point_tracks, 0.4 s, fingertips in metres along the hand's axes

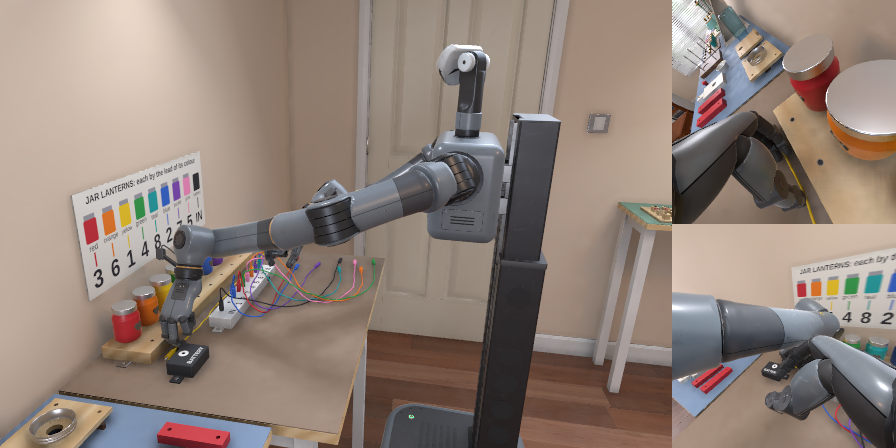R -127 87 1085, -8 89 -45, -100 -9 0, 13, tips 24 25 124, 25 66 125, 6 44 75, -13 40 66. L -360 257 1104, 3 86 52, 19 -51 84, 47, tips 17 -2 123, 25 -66 125, 6 -65 125, -12 -33 67. Base. Camera 617, 1 -95 -31
0: (286.1, 215.0, 1.139)
1: (286.9, 261.8, 1.086)
2: (272.4, 260.6, 1.085)
3 thumb: (0.024, 0.025, 0.124)
4 index: (0.025, 0.066, 0.125)
5 middle: (0.006, 0.044, 0.075)
6 ring: (-0.013, 0.040, 0.066)
10: (169.6, 293.3, 1.042)
11: (186.8, 323.6, 1.132)
12: (173.5, 343.9, 1.076)
13 thumb: (0.017, -0.002, 0.123)
14 index: (0.025, -0.066, 0.125)
15 middle: (0.006, -0.065, 0.125)
16 ring: (-0.012, -0.033, 0.067)
base: (0.000, 0.000, 0.000)

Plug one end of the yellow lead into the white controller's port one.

0: (286.0, 215.0, 1.139)
1: (286.7, 261.8, 1.085)
2: (272.5, 260.6, 1.085)
3 thumb: (0.023, 0.025, 0.124)
10: (169.6, 294.4, 1.044)
11: (186.7, 324.6, 1.133)
12: (173.5, 344.8, 1.078)
13 thumb: (0.016, -0.002, 0.124)
15 middle: (0.006, -0.066, 0.125)
16 ring: (-0.013, -0.033, 0.067)
